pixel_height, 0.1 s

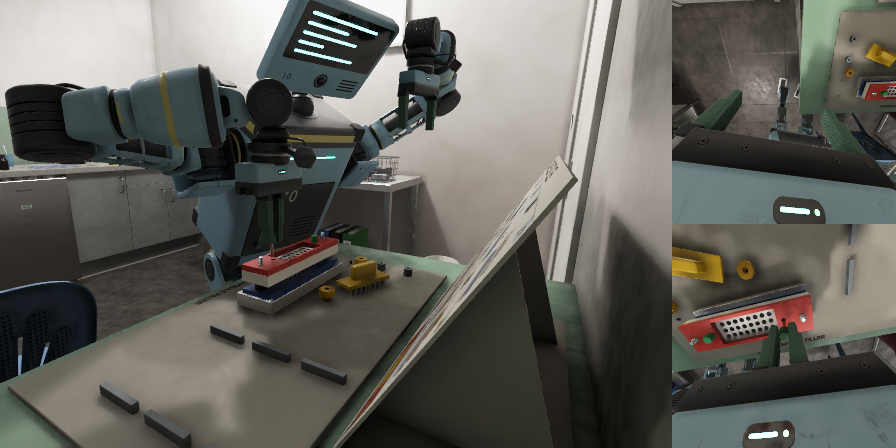R -105 157 582, 0 100 0, -50 0 -86, 12. L 204 -40 939, 0 100 0, -71 0 -70, 110. Base. Camera 282, 0 23 97, 100 -2 0

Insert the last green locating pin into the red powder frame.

R272236122500500500488 L416124322
